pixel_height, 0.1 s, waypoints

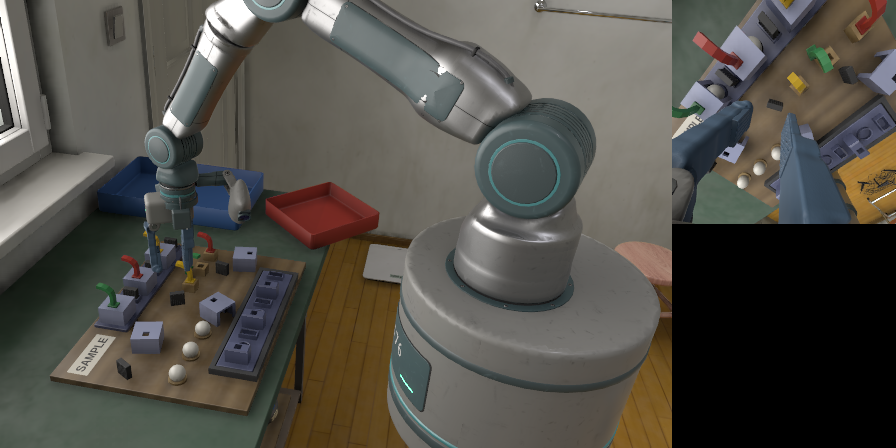R -254 667 1000, 0 100 0, 95 0 33, 39. Base. Camera 777, 3 49 87, 100 -7 0

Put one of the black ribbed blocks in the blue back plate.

R183271090499501500500
